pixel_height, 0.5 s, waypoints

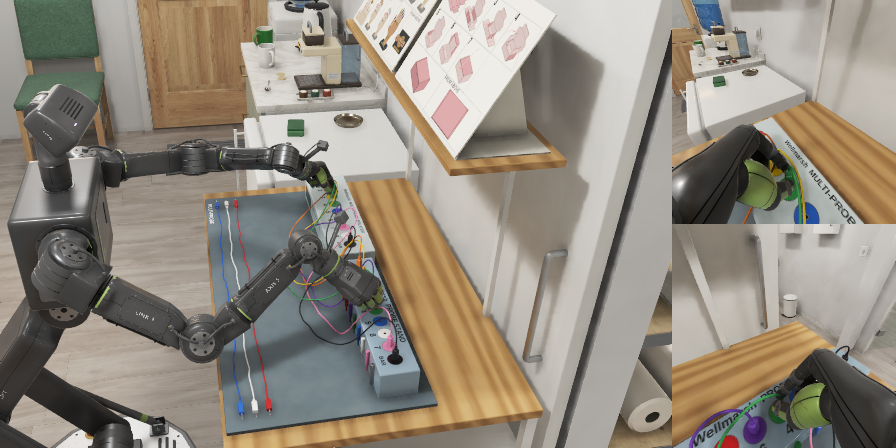R 111 1020 1288, 37 82 44, 76 0 -65, 0, tips 15 38 125, 16 54 126, 6 43 74, -10 40 66, -21 39 59. L 15 1028 1774, 57 82 -4, -7 0 -100, 0, tips 11 -36 124, 16 -56 126, 7 -45 63, -10 -43 55, -22 -42 51. Base. Camera 1148, 1 54 84, 100 -2 0

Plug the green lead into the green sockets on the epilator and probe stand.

R374300108500500500501t500505498i501493498m500500494r500501496l501501496 L333190120500500500499t505485495i502515495m500500500r500500500l501500500 B500500500
